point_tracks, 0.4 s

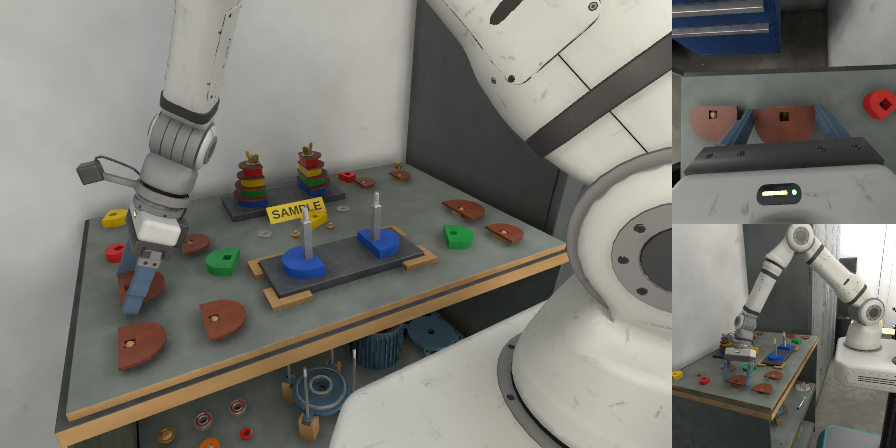R -292 87 566, -41 89 18, -49 -39 78, 85. Base. Camera 372, -1 -89 -46
0: (156.3, 208.3, 0.544)
1: (131.6, 305.4, 0.525)
2: (124.8, 267.0, 0.607)
base: (0.000, 0.000, 0.000)

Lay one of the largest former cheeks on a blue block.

0: (174.5, 158.0, 0.554)
1: (183.1, 250.7, 0.535)
2: (132.8, 236.6, 0.572)
